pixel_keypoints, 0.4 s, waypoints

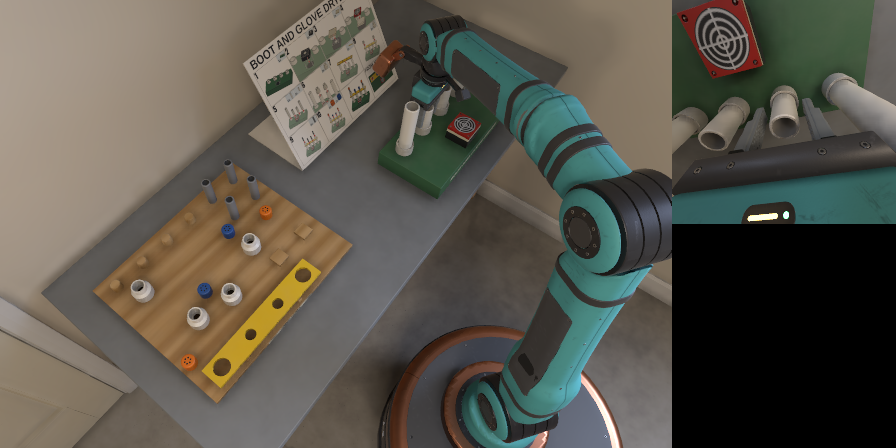R 220 -268 1178, -1 50 87, -61 68 -40, 51. Base. Camera 989, 0 -50 -87

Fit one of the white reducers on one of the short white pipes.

R598273487597316490580344487 B500500500
